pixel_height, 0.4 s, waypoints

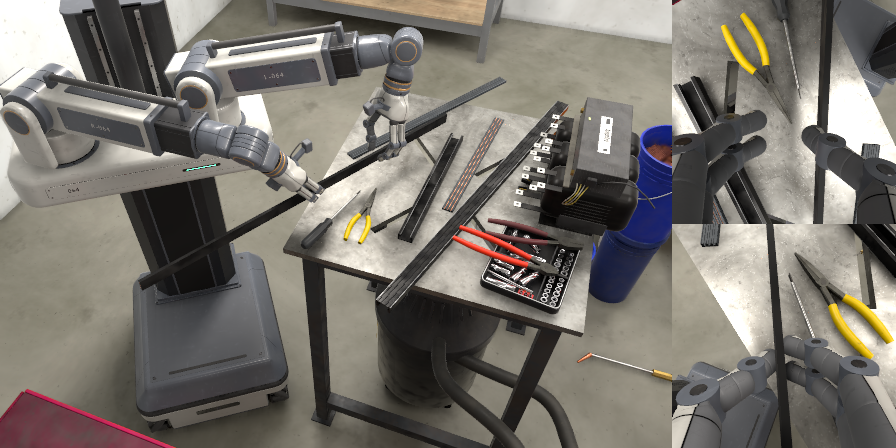R -69 922 976, 46 82 36, 61 0 -79, 0, tips 0 -11 145, 12 6 146, -12 6 146. L 83 866 1048, -21 96 -17, -62 1 79, 28, tips 0 23 146, 12 -22 146, -12 -22 147. Camera 1010, -1 73 69, 100 2 0

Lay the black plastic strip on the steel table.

R311181084500500501500t500522488i500480489m500484492 L376132133501500500501t500500500i500500500m500500500
